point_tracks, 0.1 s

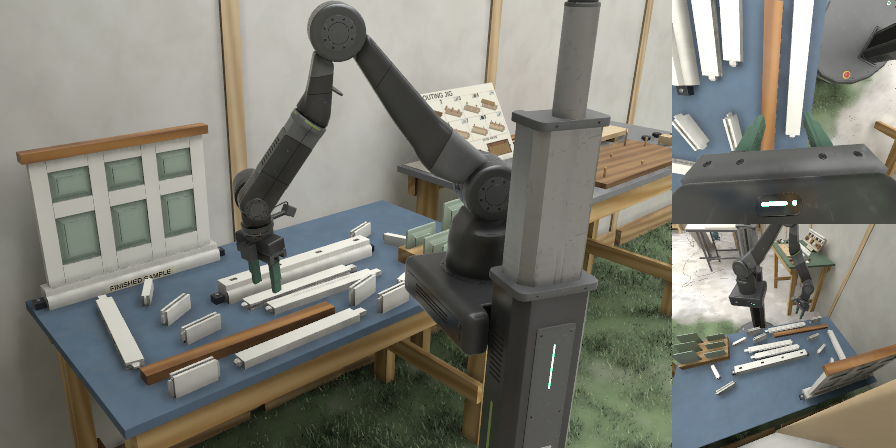R -154 129 1468, 9 89 45, 73 25 -63, 55. Base. Camera 821, 0 -93 -37
0: (257.9, 233.4, 1.414)
1: (254.4, 276.1, 1.492)
2: (276.9, 286.4, 1.445)
base: (0.000, 0.000, 0.000)

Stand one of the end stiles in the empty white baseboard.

0: (248.1, 254.9, 1.400)
1: (247.1, 296.4, 1.480)
2: (267.2, 308.5, 1.428)
